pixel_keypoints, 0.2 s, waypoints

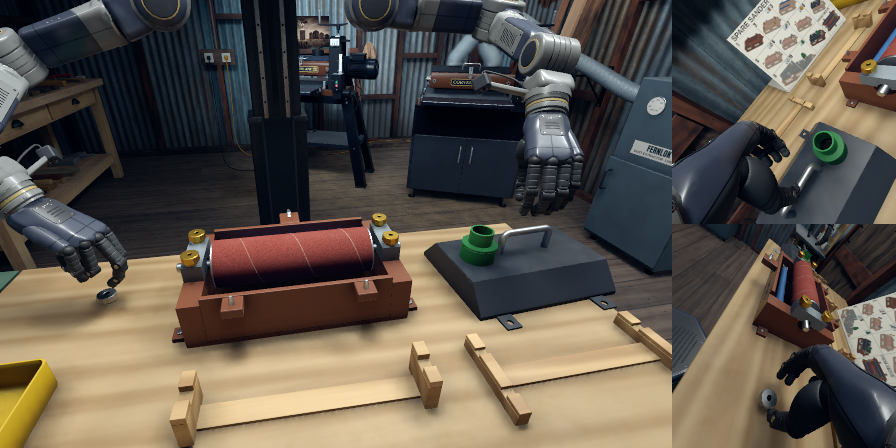R -380 82 563, 1 88 48, 100 4 -9, 40, tips 15 19 125, 24 74 126, 7 74 126, -10 40 66, -22 39 59. L 311 -39 580, 1 87 48, 20 -48 86, 37, tips 15 -21 124, 21 -73 125, 4 -74 125, -12 -74 122, -27 -76 109. Base. Camera 397, 0 -88 -48

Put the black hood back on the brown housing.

R237480506245577503283580504t501500500i499500500m500500500r500500500l501501500 L708374522680466523697492516t500500500i500500500m500501499r500500500
